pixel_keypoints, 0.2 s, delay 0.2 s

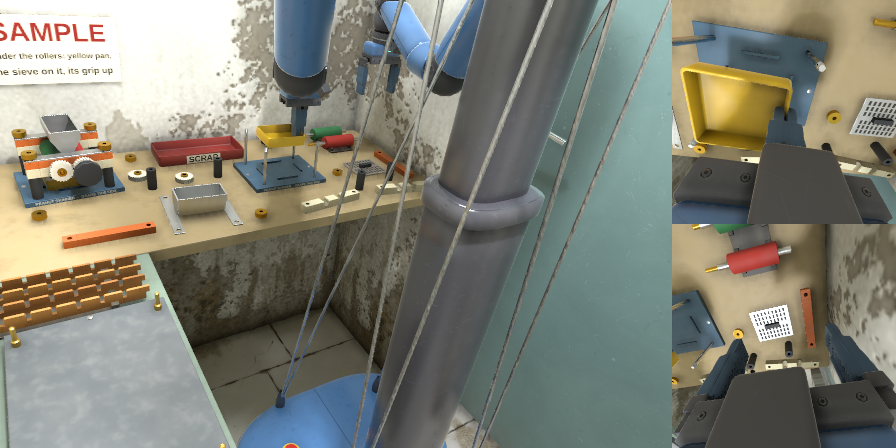R 112 -379 1352, -12 85 51, 85 -18 49, 94. L -100 -242 1258, -12 85 51, 87 -16 47, 2. Base. Camera 572, 12 -85 -51

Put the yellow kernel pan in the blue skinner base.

R546231500 L464332529463396526458397529 B500500500
